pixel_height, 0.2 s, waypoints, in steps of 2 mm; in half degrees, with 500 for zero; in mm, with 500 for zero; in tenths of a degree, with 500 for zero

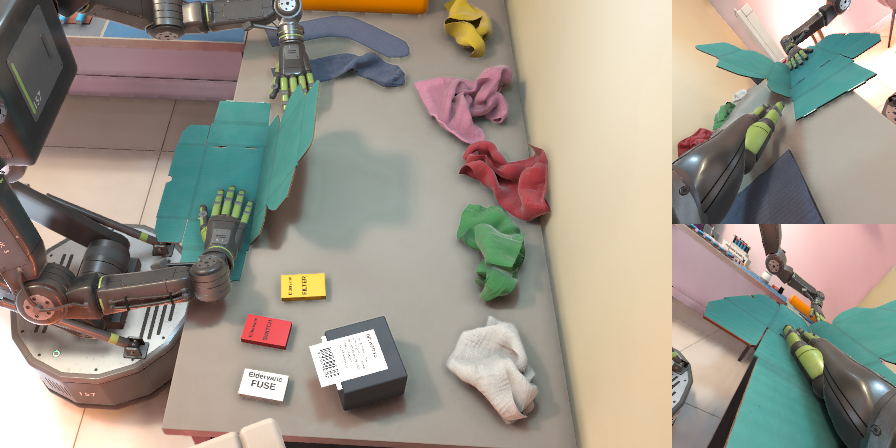R -235 1149 834, -2 90 44, 7 -44 90, 32, tips 56 104 74, 27 146 95, 4 156 99, -18 147 94, -39 125 83. L -108 1115 1227, 3 95 -30, -11 30 95, 29, tips 55 -104 75, 27 -143 97, 4 -153 102, -18 -145 98, -40 -123 85. Base. Camera 1853, 0 79 61, 100 0 0

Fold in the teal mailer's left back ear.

R221242346496500503499t503499500i500499501m500497503r500499502l499498502 L289101369500500500501t501500500i500501500m500500500r500500500l500500500 B500500500
